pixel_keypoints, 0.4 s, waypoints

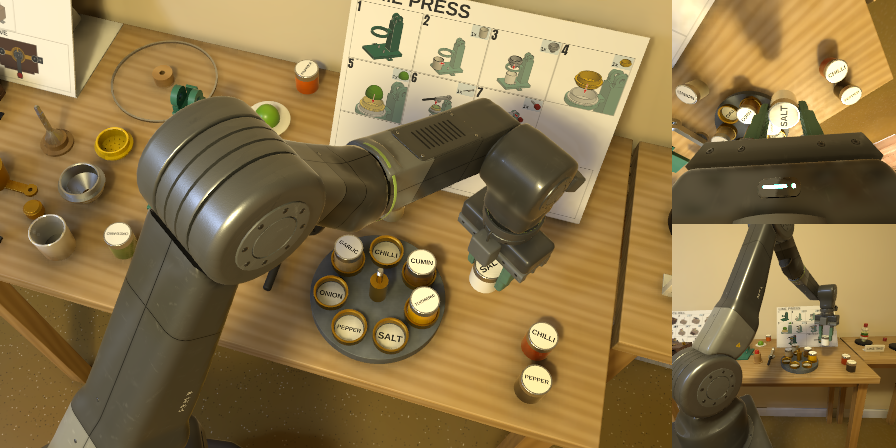R 205 58 918, 0 50 87, 61 69 -40, 41. Base. Camera 957, 0 -50 -87

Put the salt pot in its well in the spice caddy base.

R587549472564592472589633477 B500500500
